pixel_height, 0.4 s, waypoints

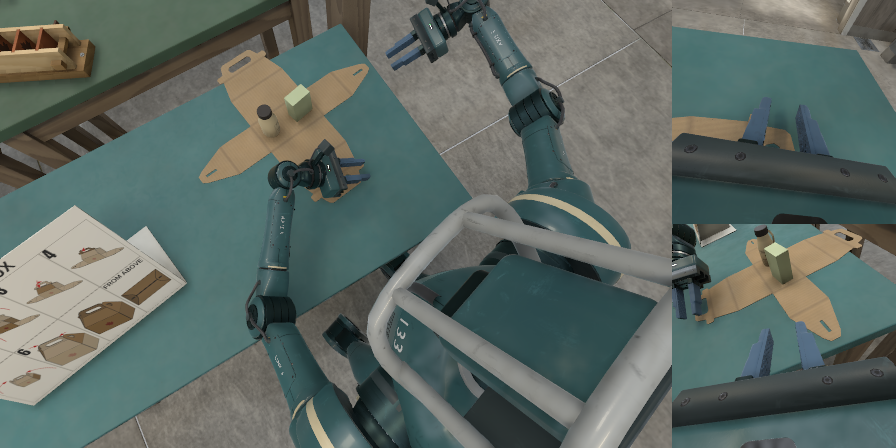R 119 731 630, -84 46 -28, -31 1 95, 29. L 36 794 356, 84 47 27, 31 0 -95, 32. Base. Camera 833, -4 96 26, 100 4 0

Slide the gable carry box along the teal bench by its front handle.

R393058103500500500500 L361169039500499500500 B479457626
